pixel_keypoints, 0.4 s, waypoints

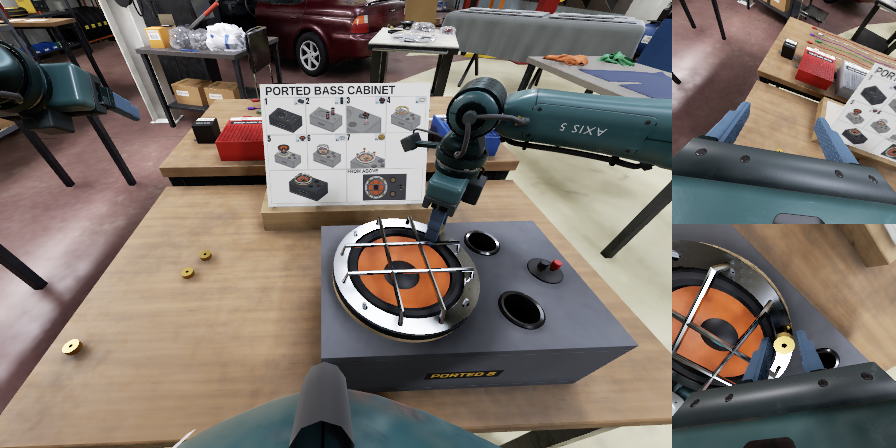R 180 5 490, 0 74 68, 55 -57 61, 35. L -373 -170 426, -16 -12 98, 98 -14 14, 90. Base. Head -2 43. Camera 535, 0 -74 -68

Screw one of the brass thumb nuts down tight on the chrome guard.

R618416500607518495590488505 L187293501 B500500500
